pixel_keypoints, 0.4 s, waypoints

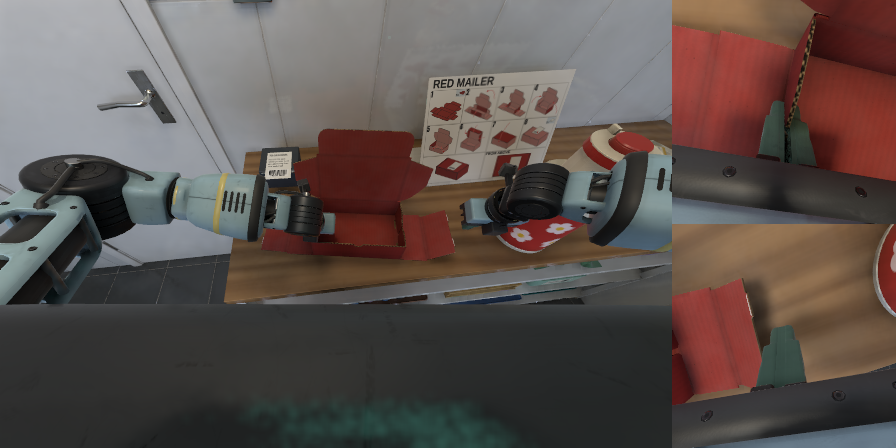R 333 2 567, 3 26 97, 100 4 -4, 0. L -56 8 632, 2 11 99, 100 5 -3, 2. Base. Head 0 57. Camera 554, 0 -54 -84

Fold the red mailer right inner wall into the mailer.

R645489557614507545622508545 L474500517481506514476507513
